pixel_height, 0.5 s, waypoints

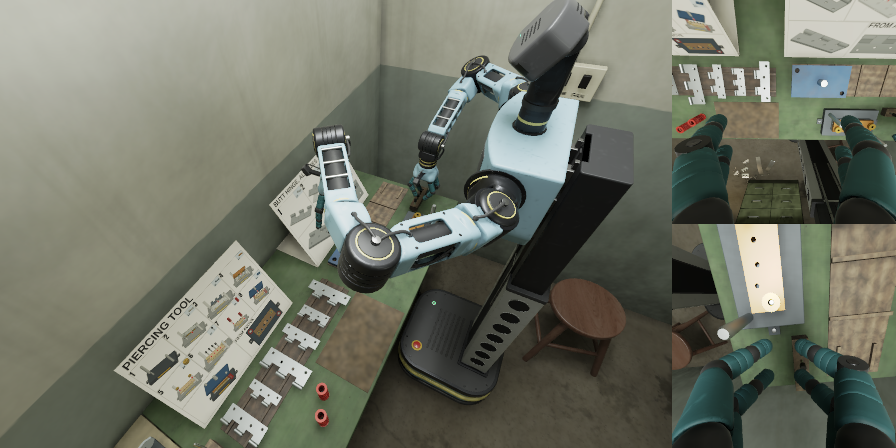R 261 871 896, -1 100 -1, -82 0 57, 22, tips 19 -19 131, 19 19 131, -19 19 131, -19 -19 131. L -46 640 608, 0 100 0, 49 0 87, 112, tips 19 66 131, 19 -66 131, -19 -66 131, -19 66 131. Base. Camera 1002, -6 75 66, 100 8 0

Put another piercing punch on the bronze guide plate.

R425174109500501499501t500500500i500500500m500500500r500500500 L336209363500500500500 B500500500
